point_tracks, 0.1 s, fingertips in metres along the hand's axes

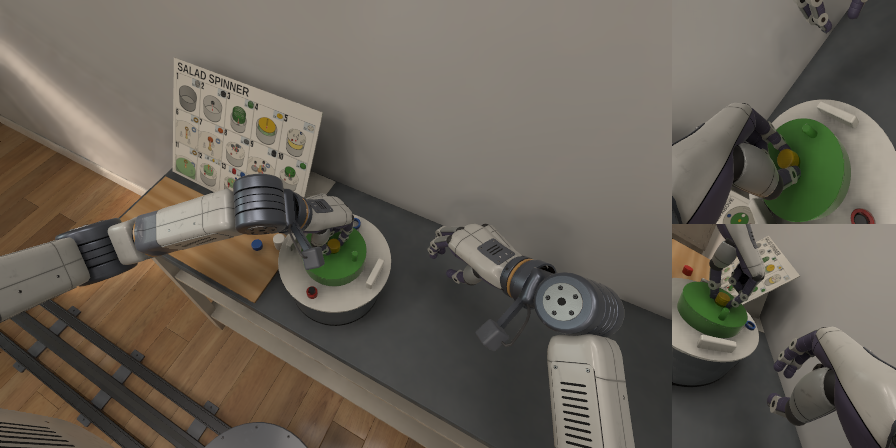R 188 66 617, -15 27 95, -49 -86 17, 27, tips 15 26 124, 24 68 126, 6 68 125, -9 40 66, -21 39 60. L -3 39 681, 4 55 83, -81 51 -29, 7, tips 17 -30 124, 16 -60 125, 7 -45 63, -11 -43 56, -22 -42 51. Base. Camera 753, -2 -55 -83
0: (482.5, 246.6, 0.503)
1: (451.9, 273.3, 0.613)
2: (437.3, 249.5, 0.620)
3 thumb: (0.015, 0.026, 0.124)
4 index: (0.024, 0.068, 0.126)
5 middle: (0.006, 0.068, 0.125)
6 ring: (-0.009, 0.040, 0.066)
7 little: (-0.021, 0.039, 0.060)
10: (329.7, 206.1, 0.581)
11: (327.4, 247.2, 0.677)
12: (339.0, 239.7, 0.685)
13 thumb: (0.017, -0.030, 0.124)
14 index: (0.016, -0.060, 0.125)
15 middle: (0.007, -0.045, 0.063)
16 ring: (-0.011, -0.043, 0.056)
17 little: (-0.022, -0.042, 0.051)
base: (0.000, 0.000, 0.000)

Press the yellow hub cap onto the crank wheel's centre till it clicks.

0: (483.2, 245.6, 0.505)
1: (452.4, 272.4, 0.615)
2: (438.0, 248.9, 0.623)
3 thumb: (0.015, 0.025, 0.124)
5 middle: (0.006, 0.068, 0.126)
10: (330.5, 207.8, 0.588)
11: (328.5, 247.8, 0.684)
12: (336.9, 242.4, 0.690)
13 thumb: (0.020, -0.066, 0.107)
14 index: (0.024, -0.023, 0.105)
15 middle: (0.007, -0.045, 0.062)
